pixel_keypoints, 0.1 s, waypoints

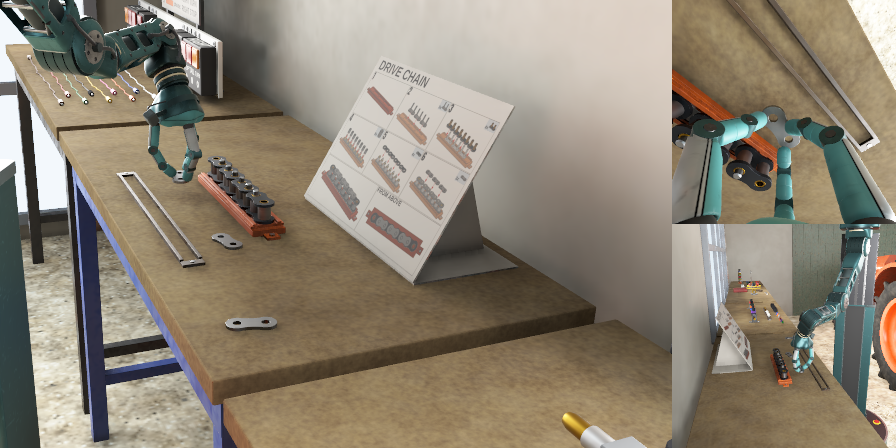R -297 -102 1657, -4 93 36, -65 -29 70, 35, tips 0 -32 151, 9 5 152, -30 17 152. Base. Camera 551, 4 -93 -35

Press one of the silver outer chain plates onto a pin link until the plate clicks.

R341324500348421503337413497t500509497i487492492m515491495 B500500500
